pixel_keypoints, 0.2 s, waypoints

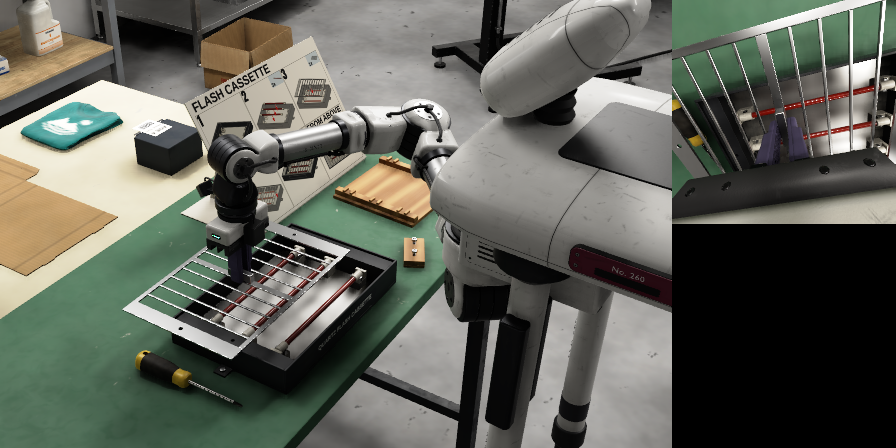R -164 83 1577, 0 83 55, 54 -47 70, 12. Base. Camera 1020, 0 -84 -54

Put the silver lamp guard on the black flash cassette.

R430481503429572505436563500 B500500500
